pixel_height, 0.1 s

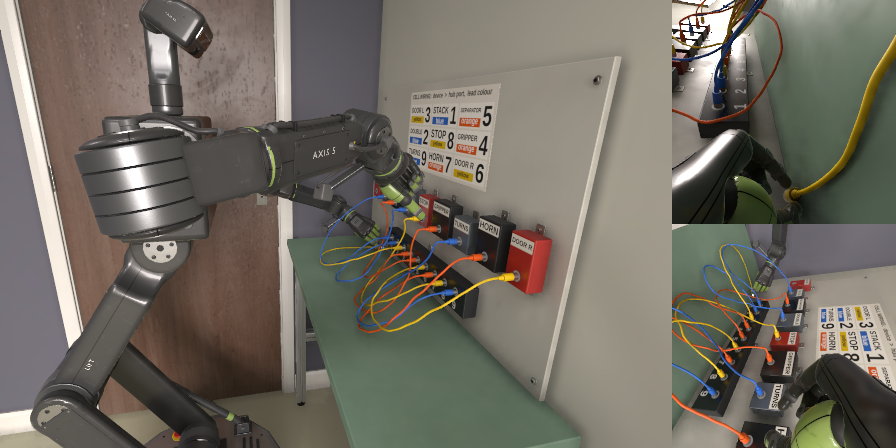R 153 170 661, 69 72 13, -9 -9 99, 12, tips 15 28 124, 15 65 125, 6 44 74, -10 40 66, -22 39 60. L 166 481 1327, 70 70 13, -27 10 96, 6, tips 15 -32 123, 16 -63 125, 6 -43 73, -10 -40 65, -21 -39 59. Base. Camera 497, 1 29 96, 100 -2 0

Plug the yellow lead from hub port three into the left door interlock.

R415210327500500500501t500500500i500500500m500500500r500500500l500500500 L376245012500500500505t500504501i499495501m500500501r500500502l500500501 B500500500
